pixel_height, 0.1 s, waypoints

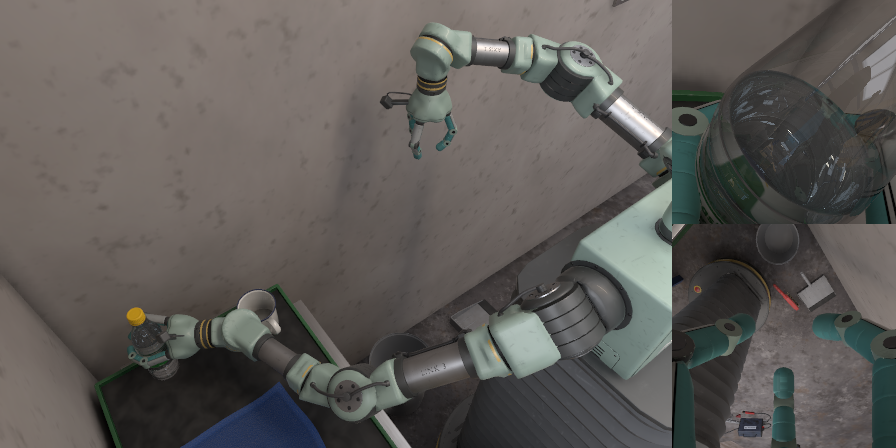R 169 744 895, 0 100 0, 55 0 83, 49, tips 0 -33 147, 28 16 146, -28 16 146. L -467 947 527, -99 16 1, -14 -85 50, 10, tips 0 12 140, 16 -8 140, -9 -2 138. Camera 1041, -3 75 67, 100 4 0

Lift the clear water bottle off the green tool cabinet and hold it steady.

R424144297501607500500t500500500i500500501m500500501 L125328143500500501490t501493496i478515487m517494494
